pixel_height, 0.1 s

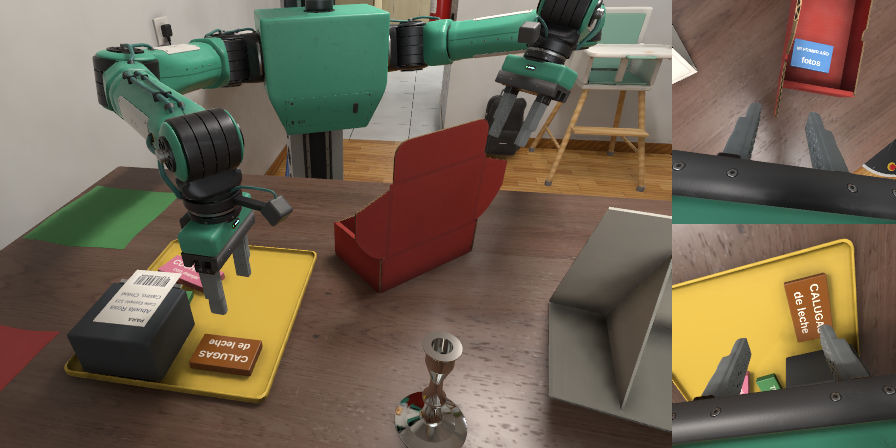R -154 392 461, 0 100 1, -24 1 -97, 68. L 290 278 711, -35 91 -21, -53 0 85, 44. Base. Camera 504, -1 54 84, 100 2 0

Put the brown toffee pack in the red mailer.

R216300110499493500500 L508133225500500500500 B500500500
